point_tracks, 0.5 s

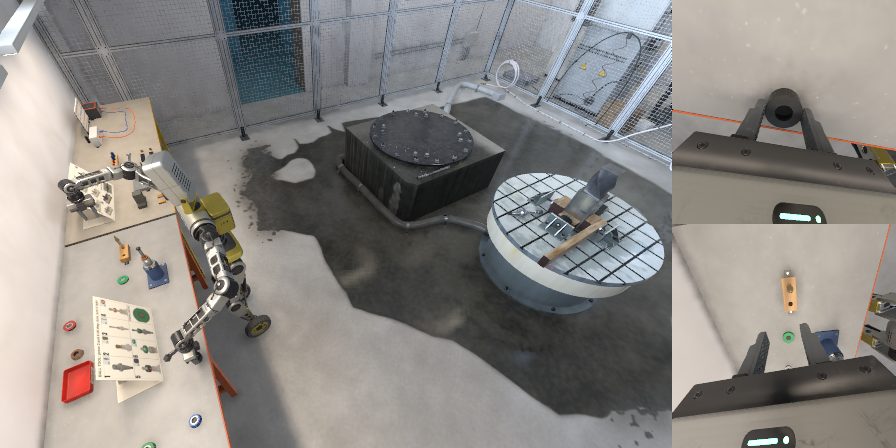R -1335 -43 1691, -1 69 73, 83 -40 39, 44. L -679 640 1497, -1 68 73, -45 -65 61, 49. Base. Camera 1570, 1 -68 -73
0: (77.2, 198.8, 1.604)
1: (83.5, 217.4, 1.679)
2: (96.9, 212.9, 1.704)
10: (185.9, 345.9, 1.409)
11: (193.2, 349.2, 1.518)
12: (195.7, 362.3, 1.476)
base: (0.000, 0.000, 0.000)

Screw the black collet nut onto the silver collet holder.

0: (77.2, 198.8, 1.604)
1: (83.6, 217.4, 1.679)
2: (96.9, 212.9, 1.704)
10: (183.1, 342.2, 1.393)
11: (190.7, 346.8, 1.498)
12: (192.9, 358.1, 1.462)
